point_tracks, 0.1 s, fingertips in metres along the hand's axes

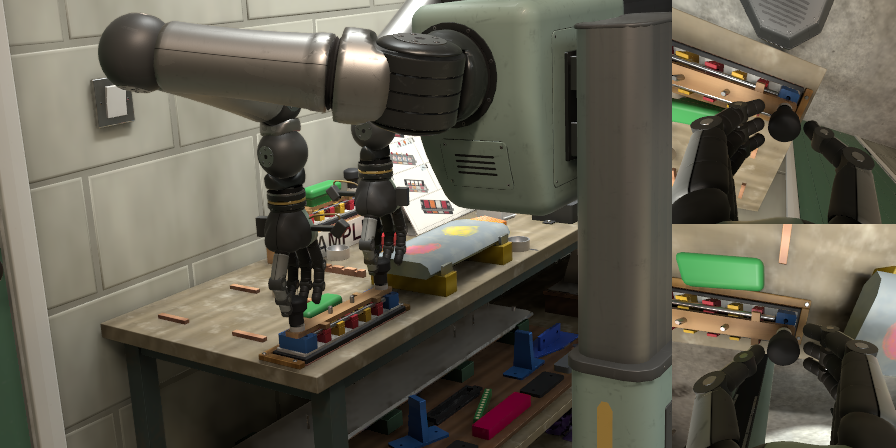R 76 63 1710, 6 97 24, 40 -24 88, 45, tips 0 -32 145, 23 30 146, 0 30 146, -23 30 146. L -65 117 1534, 7 97 25, -38 26 -89, 45, tips 0 32 145, 23 -30 147, 0 -31 147, -23 -30 146. Base. Camera 585, -6 -97 -25
0: (375.6, 192.0, 1.682)
1: (371.8, 264.1, 1.682)
2: (385.4, 253.9, 1.739)
3 thumb: (0.000, -0.032, 0.145)
4 index: (0.023, 0.030, 0.146)
5 middle: (0.000, 0.030, 0.146)
6 ring: (-0.023, 0.030, 0.146)
10: (287.7, 223.9, 1.504)
11: (284.9, 304.6, 1.505)
12: (302.3, 291.0, 1.563)
13 thumb: (0.000, 0.032, 0.145)
14 index: (0.023, -0.030, 0.147)
15 middle: (0.000, -0.031, 0.147)
16 ring: (-0.023, -0.030, 0.146)
base: (0.000, 0.000, 0.000)

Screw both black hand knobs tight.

0: (375.5, 191.9, 1.681)
1: (380.6, 264.0, 1.678)
2: (376.1, 253.9, 1.741)
5 middle: (0.000, 0.031, 0.146)
10: (287.4, 223.9, 1.503)
11: (294.6, 304.4, 1.502)
12: (291.9, 291.2, 1.565)
15 middle: (0.000, -0.031, 0.146)
